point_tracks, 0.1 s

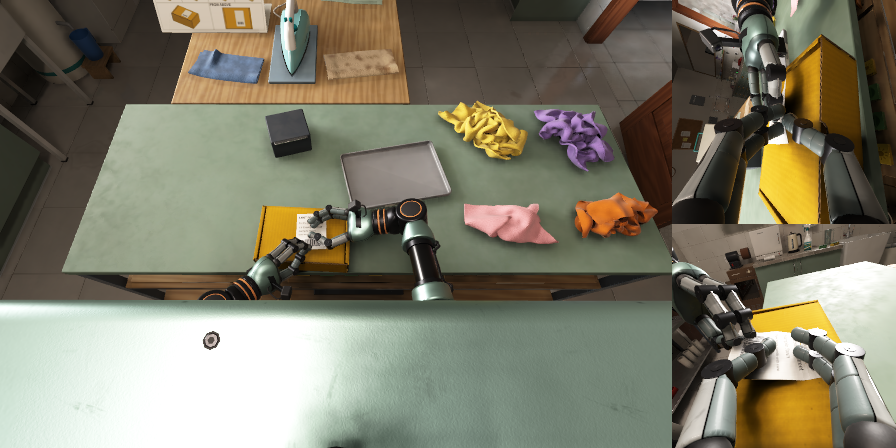R -53 12 738, -96 10 25, 4 -85 52, 17, tips 0 -17 145, 12 16 146, -12 17 147. L -78 60 710, 65 -48 59, 2 79 61, 0, tips 0 7 145, 12 -7 146, -12 -6 146. Base. Head 0 66. Camera 1627, 0 -41 -91
0: (361.5, 222.8, 0.708)
1: (313.2, 234.3, 0.728)
2: (314.4, 221.5, 0.748)
3: (0.000, -0.017, 0.145)
4: (0.012, 0.016, 0.146)
5: (-0.012, 0.017, 0.147)
10: (262.2, 277.8, 0.638)
11: (302.5, 251.4, 0.716)
12: (301.8, 245.2, 0.704)
13: (0.000, 0.007, 0.145)
14: (0.012, -0.007, 0.146)
15: (-0.012, -0.006, 0.146)
base: (0.000, 0.000, 0.000)
head: (0.002, 1.150)

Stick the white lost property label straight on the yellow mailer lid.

0: (361.4, 223.2, 0.711)
1: (313.2, 236.0, 0.730)
2: (314.7, 220.9, 0.754)
3: (0.000, -0.018, 0.145)
5: (-0.012, 0.029, 0.150)
10: (259.9, 275.7, 0.641)
11: (301.3, 250.7, 0.717)
12: (300.7, 244.5, 0.705)
13: (0.000, -0.001, 0.141)
14: (0.012, 0.000, 0.143)
15: (-0.012, -0.002, 0.144)
head: (0.004, 1.150)
